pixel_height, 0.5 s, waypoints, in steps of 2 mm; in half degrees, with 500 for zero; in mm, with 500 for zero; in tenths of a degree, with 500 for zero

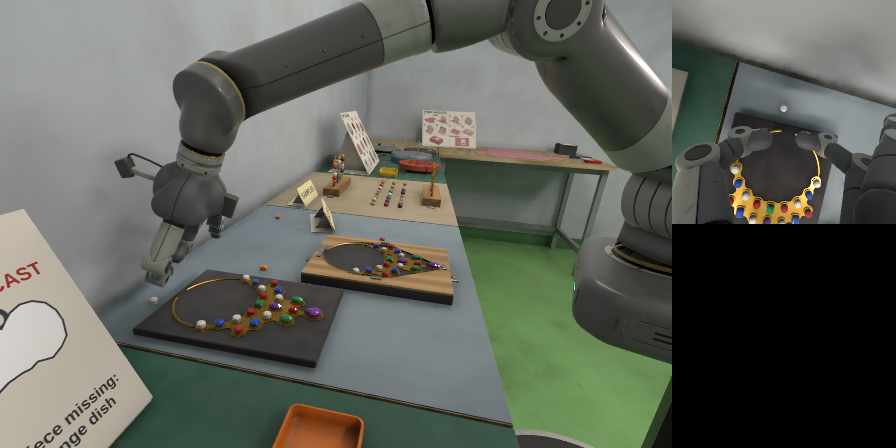R -247 263 521, -35 93 10, 2 -10 100, 28, tips 0 -27 158, 30 125 157, 0 25 160, -30 125 157. Base. Camera 1134, 2 33 94, 100 -5 0

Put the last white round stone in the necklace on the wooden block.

R150280420501499522499t500500500i500500500m500500500r500499500 B500500500
